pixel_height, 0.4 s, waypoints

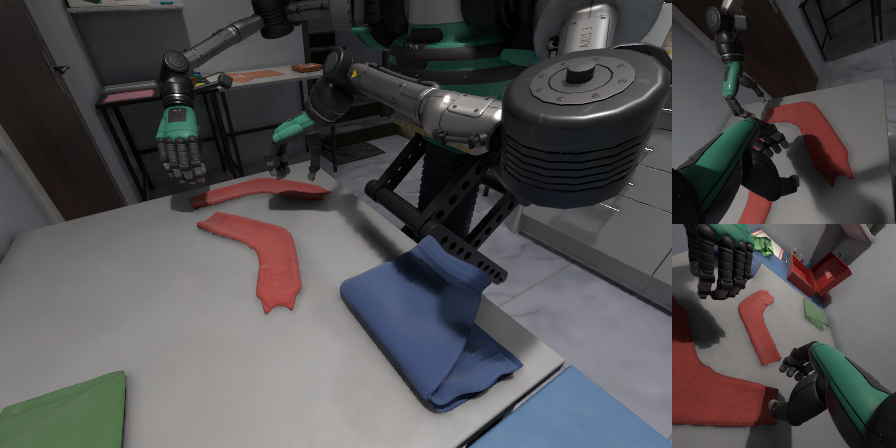R -309 267 603, 0 100 -7, 24 -7 -97, 44, tips 15 17 124, 21 76 125, 4 77 125, -12 77 122, -28 78 109. L -91 263 578, -7 100 2, 94 7 -34, 42, tips 15 -18 124, 21 -76 125, 4 -76 125, -13 -76 122, -28 -78 109. Base. Camera 487, -3 57 82, 100 5 0

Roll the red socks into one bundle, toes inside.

R202179196507472501501t500500500r500500500l500500500 L305170200499510493501t500500500i500500500m500499500r500500500l500501500 B500500500
